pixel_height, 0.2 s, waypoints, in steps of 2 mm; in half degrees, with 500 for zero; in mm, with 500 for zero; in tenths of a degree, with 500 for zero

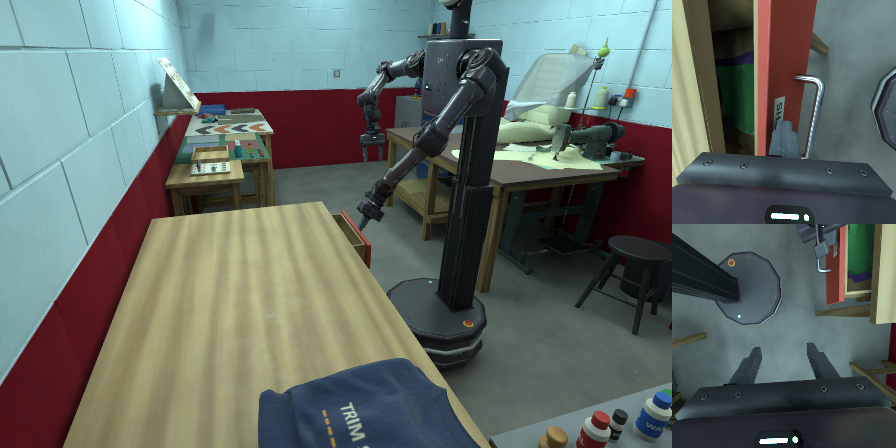R 179 480 1766, 5 98 -17, -96 0 -28, 65. L 102 712 1474, -51 85 -15, 82 53 23, 0. Base. Camera 1463, 0 42 91, 100 0 0

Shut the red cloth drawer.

R372159491 L353229376498500502501 B500500500
